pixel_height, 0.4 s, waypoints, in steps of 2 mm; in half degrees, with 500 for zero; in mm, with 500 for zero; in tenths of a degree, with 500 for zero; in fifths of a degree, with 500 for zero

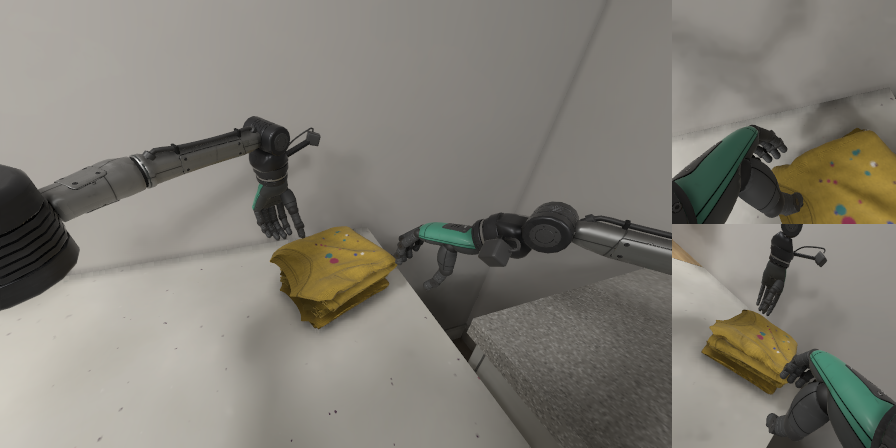R 154 336 366, -26 96 10, -60 -24 76, 53, tips 15 13 124, 21 80 125, 4 82 125, -12 81 121, -28 82 109. L -96 323 480, 36 89 -27, 56 -44 -70, 60, tips 15 -9 125, 21 -85 126, 4 -82 125, -12 -83 122, -28 -84 109. Base. Head -2 22. Camera 1271, 0 53 85, 100 -1 0

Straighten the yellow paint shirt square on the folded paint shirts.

R412275459500500500495t500502500i500500500m500498500r500500500l500500500 L293236466500500500496t500499499i500501500m500502500r500500500 B500500500
